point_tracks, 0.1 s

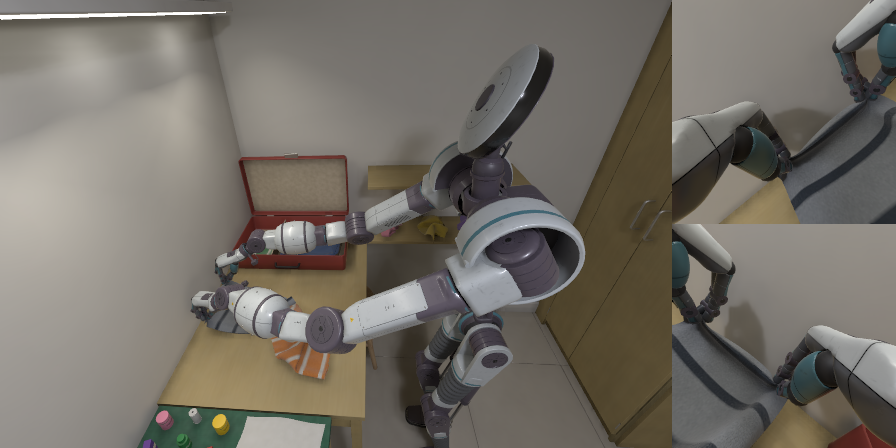R -504 251 1427, -26 82 51, -96 -14 -25, 0, tips 20 49 153, 33 63 155, 7 57 152. L -520 364 1260, -24 75 62, 92 38 -10, 0, tips 21 -48 154, 26 -67 155, 5 -62 155. Base. Camera 1056, -6 -83 -56
0: (226.3, 258.0, 1.366)
1: (226.5, 278.4, 1.430)
2: (221.9, 277.9, 1.425)
3: (0.020, 0.049, 0.153)
4: (0.033, 0.063, 0.155)
5: (0.007, 0.057, 0.152)
10: (204.9, 295.6, 1.186)
11: (207.7, 314.6, 1.259)
12: (203.3, 312.6, 1.261)
13: (0.021, -0.048, 0.154)
14: (0.026, -0.067, 0.155)
15: (0.005, -0.062, 0.155)
base: (0.000, 0.000, 0.000)

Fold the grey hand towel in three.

0: (226.7, 257.6, 1.364)
1: (227.1, 278.0, 1.428)
2: (222.5, 277.6, 1.423)
3: (0.025, 0.077, 0.142)
4: (0.028, 0.042, 0.146)
5: (0.007, 0.054, 0.150)
10: (205.3, 295.2, 1.184)
11: (208.3, 314.3, 1.258)
12: (204.0, 312.3, 1.260)
13: (0.025, -0.077, 0.142)
14: (0.029, -0.047, 0.146)
15: (0.006, -0.053, 0.150)
